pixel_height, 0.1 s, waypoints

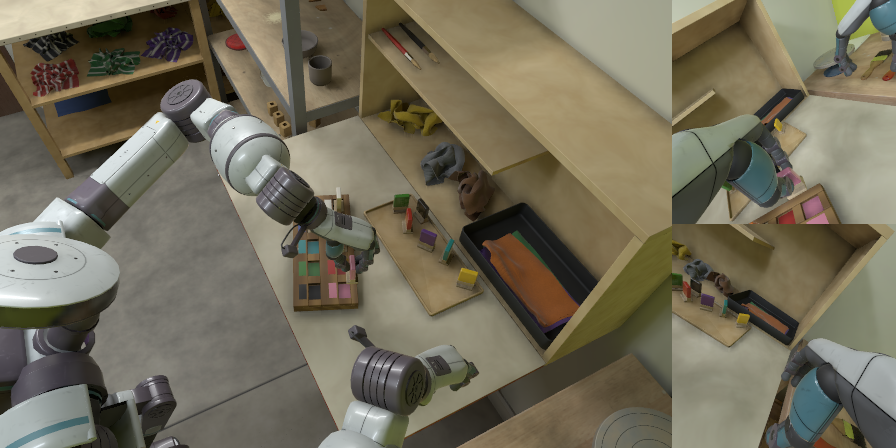R 167 939 339, 0 100 0, 90 0 43, 74, tips 21 10 153, 30 105 154, 5 106 155. L 33 945 610, 6 100 1, -100 6 -7, 7, tips 21 -43 153, 30 -71 155, 6 -72 155. Base. Camera 1088, 0 80 61, 100 0 0

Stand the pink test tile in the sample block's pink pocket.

R429386148501500499500t500500500i500500500m500500500 L346272108500496500493t502489497i500508498m500504499 B500500500
